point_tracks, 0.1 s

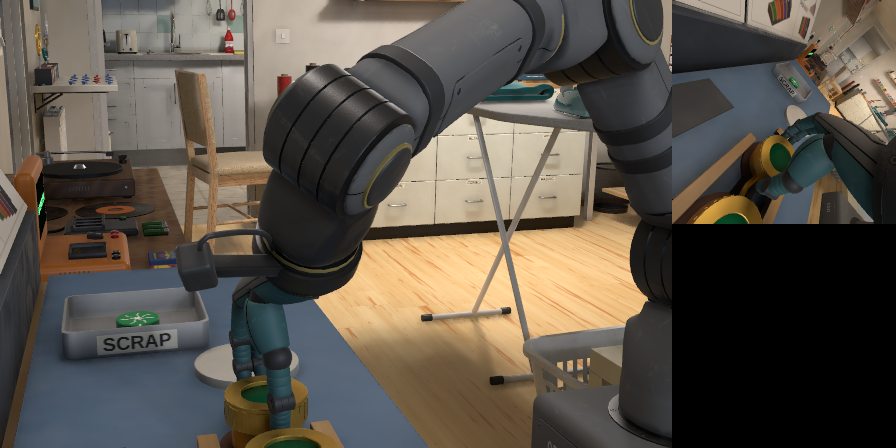R -49 118 577, -1 97 22, -35 -21 91, 61, tips 13 2 105, 18 75 105, 4 76 105. Camera 306, 1 -97 -23
0: (261.7, 224.4, 0.550)
1: (281.3, 419.7, 0.540)
2: (249.1, 373.0, 0.614)
3: (0.013, 0.002, 0.105)
4: (0.018, 0.075, 0.105)
5: (0.004, 0.076, 0.105)

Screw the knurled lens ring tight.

0: (263.9, 224.1, 0.549)
1: (315.2, 408.3, 0.556)
2: (220.1, 381.3, 0.597)
3: (0.013, 0.003, 0.105)
